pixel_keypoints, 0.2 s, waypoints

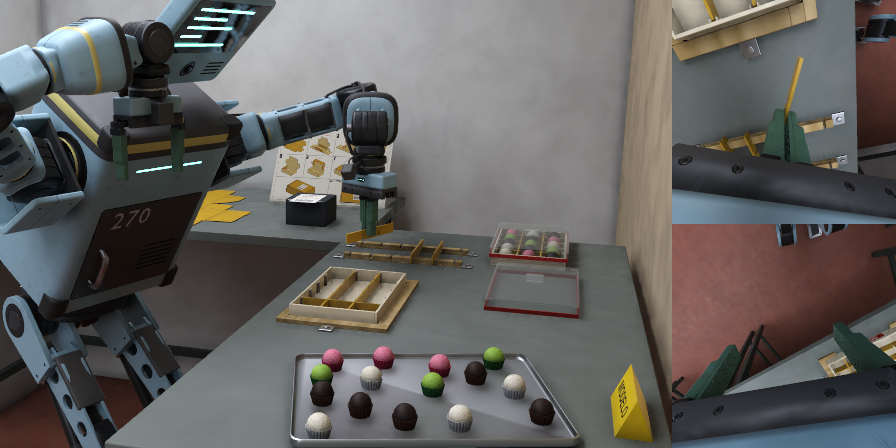R -314 -94 1401, -1 98 21, 59 -17 79, 110. L 67 11 1698, 0 97 23, -72 -16 68, 2. Base. Camera 458, 1 -98 -22

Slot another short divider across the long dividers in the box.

R312310500 L529423477525508480533513475
